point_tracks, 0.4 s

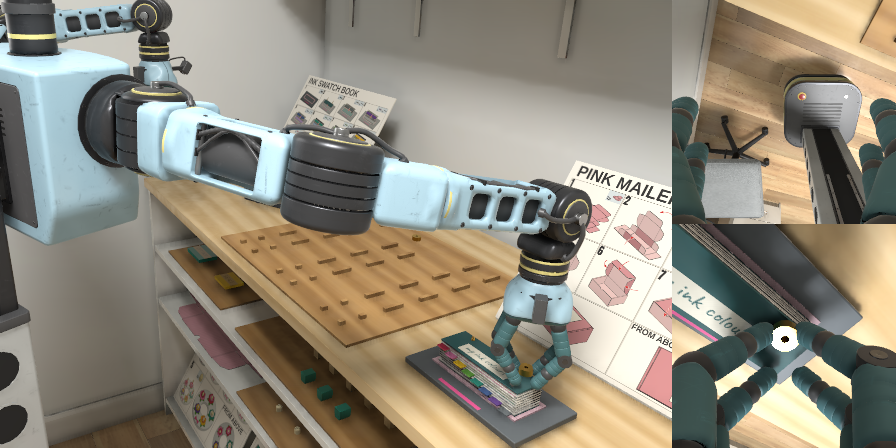R 250 194 832, -6 96 29, 96 13 -23, 11, tips 18 -13 131, 19 14 131, -19 13 130, -19 -13 130. L -375 -211 1336, -4 93 36, 79 25 -56, 112, tips 19 66 131, 19 -66 131, -19 -66 131, -19 66 131. Base. Camera 538, 4 -93 -36
0: (539.2, 285.6, 0.797)
1: (513.0, 367.9, 0.835)
2: (537.1, 372.3, 0.828)
3: (0.018, -0.013, 0.131)
4: (0.019, 0.014, 0.131)
5: (-0.019, 0.013, 0.130)
6: (-0.019, -0.013, 0.130)
10: (154.1, 65.5, 1.293)
11: (178.0, 128.6, 1.299)
12: (138.7, 118.6, 1.373)
13: (0.019, 0.066, 0.131)
14: (0.019, -0.066, 0.131)
15: (-0.019, -0.066, 0.131)
16: (-0.019, 0.066, 0.131)
base: (0.000, 0.000, 0.000)

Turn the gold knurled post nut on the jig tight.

0: (534.3, 284.4, 0.802)
1: (508.5, 359.0, 0.856)
2: (518.0, 371.1, 0.830)
3: (0.019, -0.012, 0.131)
4: (0.018, 0.013, 0.131)
5: (-0.019, 0.014, 0.130)
10: (154.4, 65.3, 1.291)
11: (178.3, 128.4, 1.297)
12: (139.0, 118.4, 1.371)
